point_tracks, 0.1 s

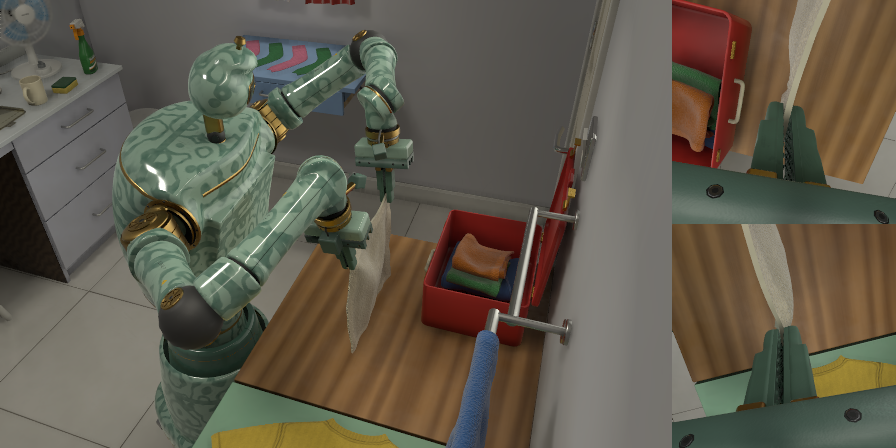R 24 69 1116, 23 66 72, 92 10 -38, 3. L 107 -60 1275, 10 88 46, -93 -9 37, 4. Base. Camera 1026, -4 -79 -61
0: (332.9, 217.4, 1.029)
1: (342.2, 259.8, 1.120)
2: (353.5, 261.3, 1.111)
10: (382.4, 141.0, 1.220)
11: (380.5, 194.3, 1.279)
12: (391.3, 195.2, 1.271)
base: (0.000, 0.000, 0.000)

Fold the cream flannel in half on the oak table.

0: (332.8, 217.5, 1.029)
1: (342.6, 259.9, 1.119)
2: (353.0, 261.3, 1.112)
10: (382.3, 141.0, 1.220)
11: (380.0, 194.3, 1.280)
12: (391.8, 195.2, 1.270)
